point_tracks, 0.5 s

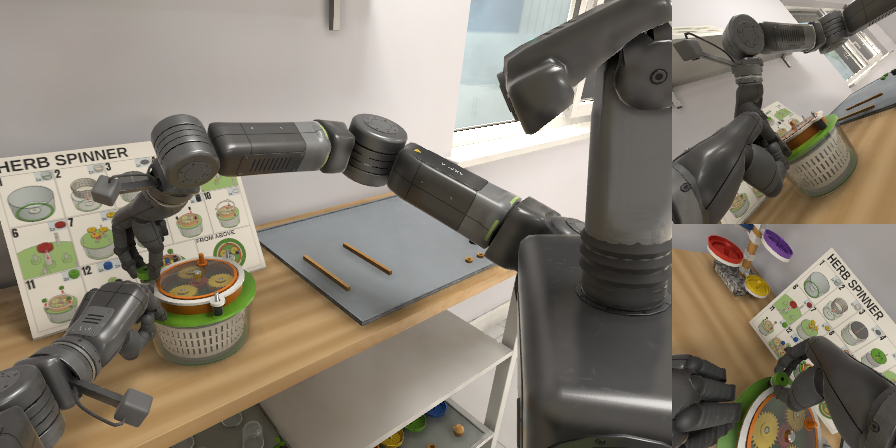R -290 69 663, -2 92 40, -86 -22 47, 15, tips 13 31 124, 25 59 125, 7 62 125, -9 40 58, -21 40 53. L -248 132 609, 10 28 95, -12 96 -27, 0, tips 21 -44 80, 17 -51 125, 6 -44 74, -10 -40 66, -22 -39 60. Base. Camera 467, 2 -91 -40
0: (130.9, 194.2, 0.615)
1: (151.6, 271.7, 0.655)
2: (136.8, 265.5, 0.671)
3: (0.013, 0.031, 0.124)
4: (0.025, 0.059, 0.125)
5: (0.007, 0.062, 0.125)
6: (-0.009, 0.040, 0.058)
7: (-0.021, 0.040, 0.053)
10: (105.4, 310.1, 0.494)
11: (155.9, 325.1, 0.606)
12: (159.2, 310.6, 0.611)
13: (0.021, -0.044, 0.080)
14: (0.017, -0.051, 0.125)
15: (0.006, -0.044, 0.074)
16: (-0.010, -0.040, 0.066)
17: (-0.022, -0.039, 0.060)
base: (0.000, 0.000, 0.000)

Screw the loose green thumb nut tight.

0: (129.8, 194.5, 0.614)
1: (140.3, 272.2, 0.654)
2: (145.6, 265.5, 0.672)
3: (0.021, 0.059, 0.112)
4: (0.021, 0.045, 0.119)
5: (0.006, 0.048, 0.118)
6: (-0.009, 0.041, 0.057)
7: (-0.021, 0.041, 0.051)
10: (106.0, 312.7, 0.496)
11: (156.2, 327.6, 0.608)
12: (159.4, 313.1, 0.613)
14: (0.017, -0.050, 0.124)
15: (0.006, -0.043, 0.074)
16: (-0.010, -0.041, 0.067)
17: (-0.022, -0.039, 0.059)
